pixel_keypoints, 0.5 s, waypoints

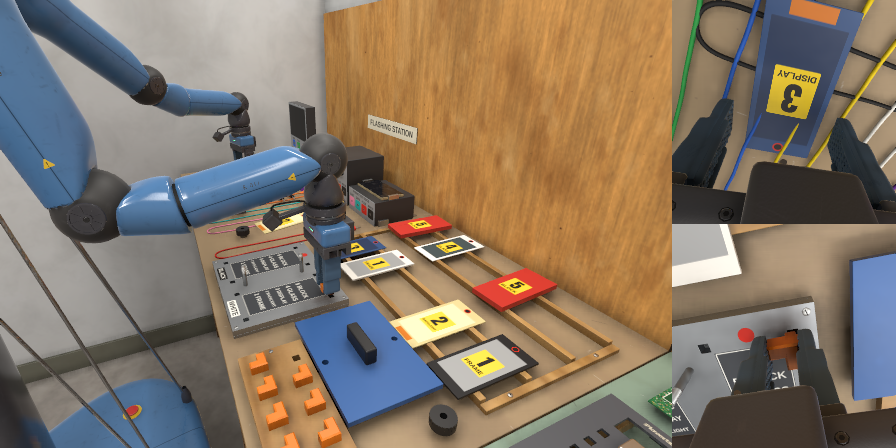R -14 102 680, 2 91 41, 41 37 -83, 23. L -319 -189 1343, 2 91 41, 61 32 -73, 78. Base. Camera 405, -2 -91 -42

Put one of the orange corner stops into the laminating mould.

R489502503487586496495600510 L405367500 B500500500
